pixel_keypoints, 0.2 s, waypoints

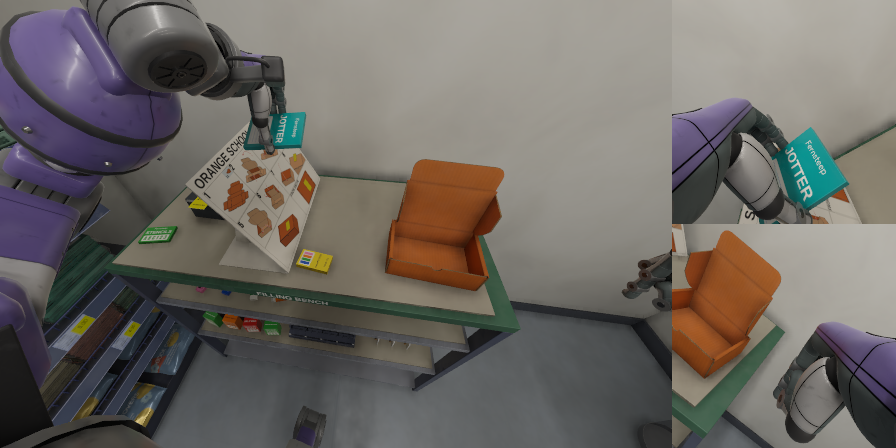R 436 101 325, 0 53 85, 0 -85 53, 0, tips 21 44 80, 17 48 125, 6 43 75, -10 40 66. L -105 -171 383, 4 37 93, -8 93 -37, 69, tips 15 1 124, 21 -83 125, 4 -83 125, -13 -79 122. Base. Head 20 46. Camera 1392, 0 -69 -72

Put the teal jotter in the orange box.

R895553502802615497790589505t500500500i500499500m500500500r500500500 L411234505434375510442325497t501478501i500512499m500506499r500501500 B516445534
